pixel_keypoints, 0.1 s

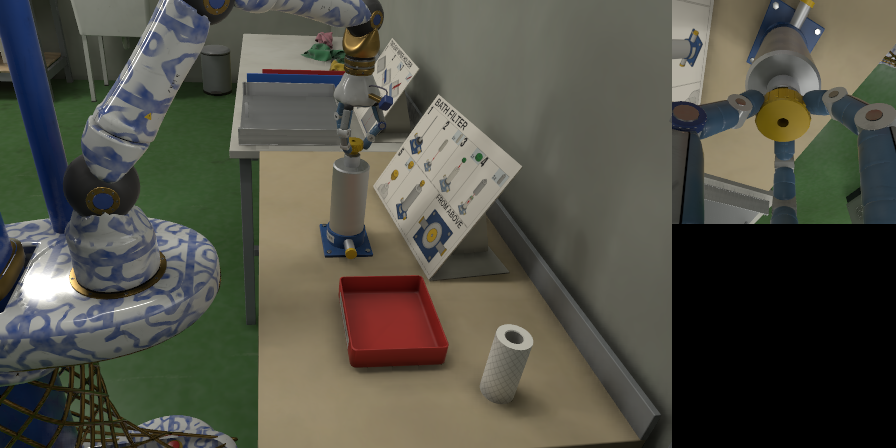R 36 -170 1096, -6 84 53, -99 0 -10, 34, tips 0 -26 146, 21 13 146, -21 13 146. Base. Camera 691, 6 -84 -54

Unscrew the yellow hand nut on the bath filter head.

R521294500524375505507379495t500531483i465476473m536479473 B500500500
